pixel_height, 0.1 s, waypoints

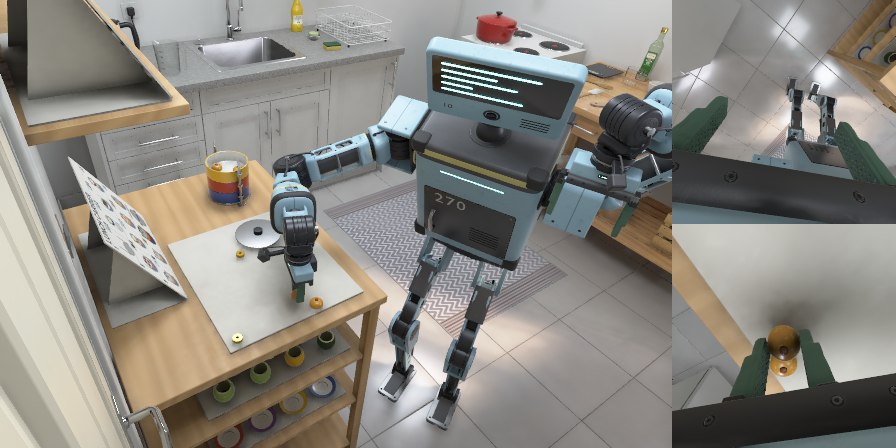R -47 913 870, 0 100 0, -32 0 95, 31. L 513 535 739, 0 100 0, -85 0 53, 110. Base. Camera 970, 4 62 79, 100 -6 0

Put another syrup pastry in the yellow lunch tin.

R286266090501486499499 L582217435500500500500 B500500500
